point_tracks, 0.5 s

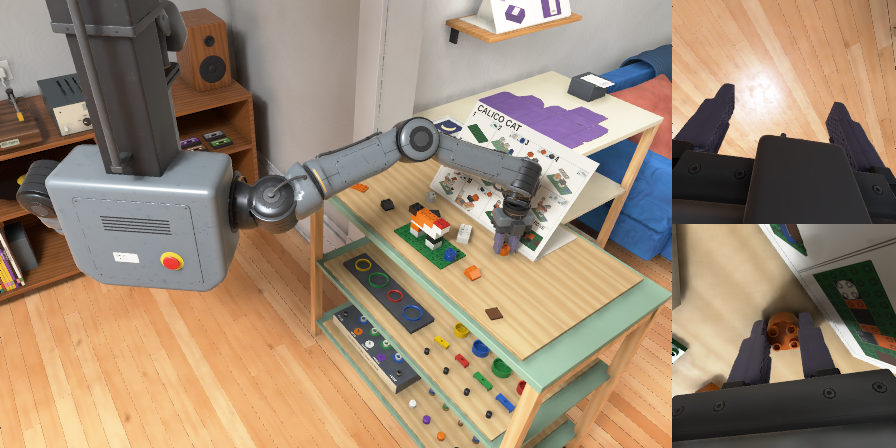R 462 64 1451, -2 78 63, 99 -5 10, 30. L -523 -2 1827, -2 78 62, 100 7 -5, 94. Base. Camera 1755, 2 -78 -62
0: (513.5, 211.7, 1.376)
1: (494.4, 246.8, 1.449)
2: (512.0, 245.8, 1.454)
10: (178.3, 194.3, 1.753)
11: (200.1, 223.7, 1.825)
12: (167.6, 221.4, 1.830)
base: (0.000, 0.000, 0.000)

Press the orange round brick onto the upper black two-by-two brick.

0: (503.8, 185.5, 1.341)
1: (486.8, 223.1, 1.413)
2: (500.3, 221.7, 1.420)
10: (178.3, 194.3, 1.752)
11: (200.0, 223.7, 1.825)
12: (167.6, 221.5, 1.830)
